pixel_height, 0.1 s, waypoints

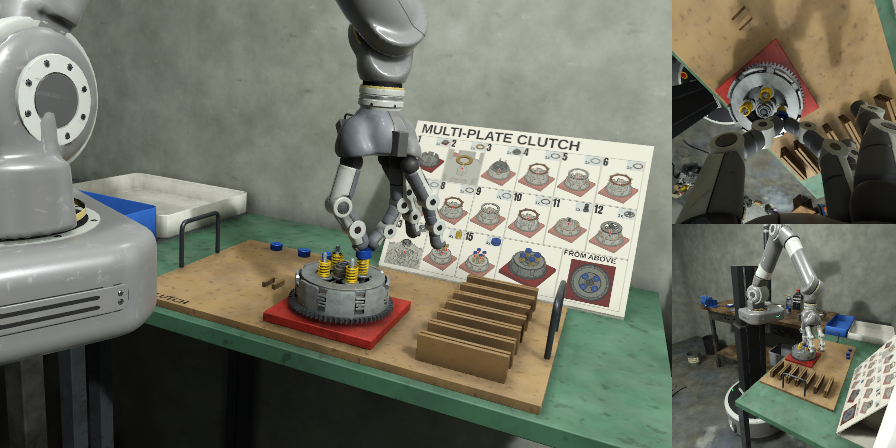R 62 227 819, 0 100 0, 90 0 45, 0, tips 0 -13 176, 30 95 176, 0 9 178, -30 98 175. Camera 360, 2 25 97, 100 -7 0

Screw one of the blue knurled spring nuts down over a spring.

R367234133501530500500t500509496i500500500m500486493r500499500
